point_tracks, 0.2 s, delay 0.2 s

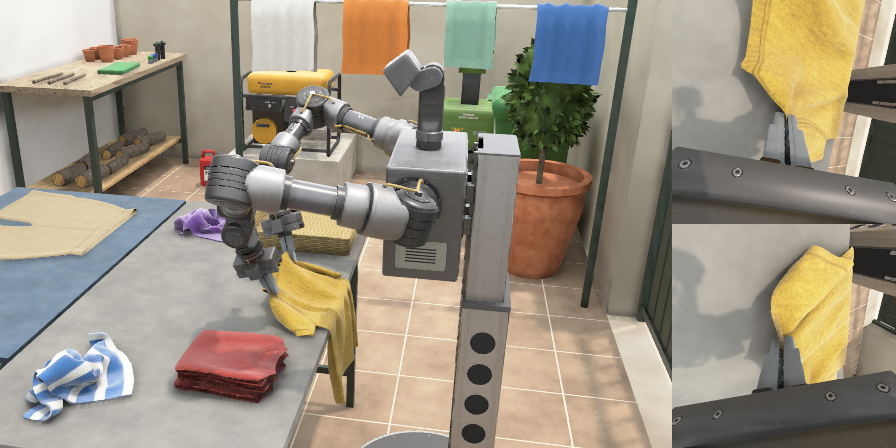R -128 95 2041, 25 97 2, 92 -23 -32, 3. L -163 170 1853, 35 76 55, 92 -18 -35, 2. Base. Camera 923, 1 -93 -37
0: (279.5, 215.5, 2.039)
1: (286.4, 257.2, 2.045)
2: (293.6, 255.5, 2.038)
10: (252.5, 254.7, 1.787)
11: (275.8, 288.1, 1.849)
12: (268.0, 289.4, 1.857)
base: (0.000, 0.000, 0.000)

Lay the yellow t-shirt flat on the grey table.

0: (263.7, 217.3, 2.049)
1: (266.9, 259.1, 2.058)
2: (273.4, 258.3, 2.053)
10: (235.4, 256.7, 1.798)
11: (254.1, 291.3, 1.864)
12: (247.1, 291.8, 1.870)
